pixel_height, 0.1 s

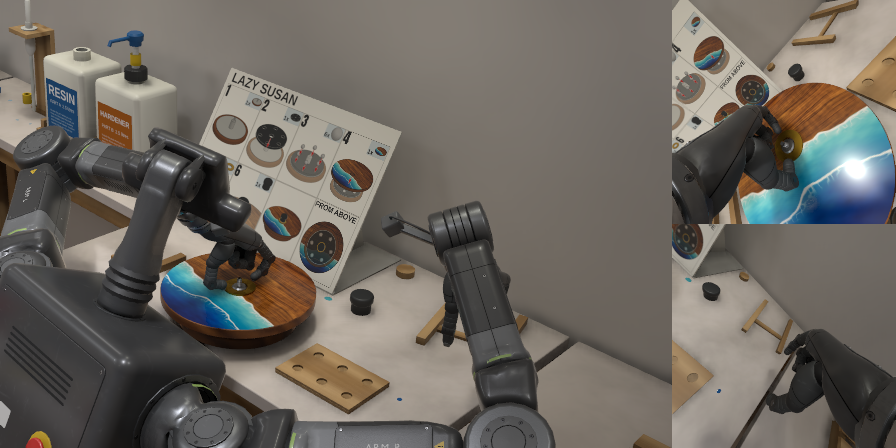R 233 762 1230, 0 100 1, 47 0 88, 47, tips 15 4 123, 15 89 124, 6 43 74, -10 40 66, -22 39 60. L -97 836 1420, 0 100 0, -82 0 -57, 29, tips 16 -17 108, 17 -77 108, 7 -45 63, -10 -43 56, -22 -42 51. Camera 890, 3 45 89, 100 -7 0

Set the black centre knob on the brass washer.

R459322128500500500499t499500500i500500500m500500500r500500500l500500500 L237274075500500500506t499505504i499496504m500501505r500501504l501502503
